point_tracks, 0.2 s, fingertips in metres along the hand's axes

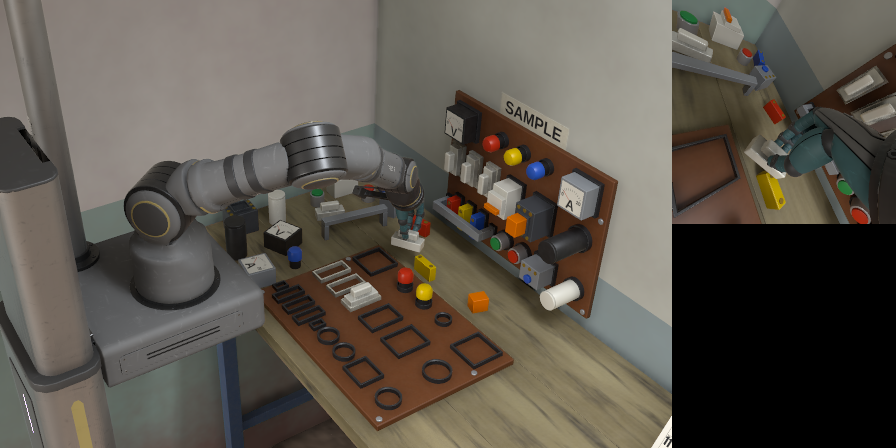R 144 14 1774, -1 83 55, 47 -48 74, 10, tips 12 25 104, 18 47 106, 3 49 105. Base. Camera 1081, 0 -83 -56
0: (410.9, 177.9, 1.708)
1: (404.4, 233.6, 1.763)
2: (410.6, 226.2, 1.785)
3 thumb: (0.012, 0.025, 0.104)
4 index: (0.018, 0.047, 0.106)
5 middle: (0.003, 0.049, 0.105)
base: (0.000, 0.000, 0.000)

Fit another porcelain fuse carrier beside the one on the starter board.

0: (398.3, 179.0, 1.688)
1: (394.2, 234.2, 1.747)
2: (396.5, 228.7, 1.763)
3 thumb: (0.015, 0.043, 0.099)
4 index: (0.017, 0.035, 0.101)
5 middle: (0.004, 0.044, 0.103)
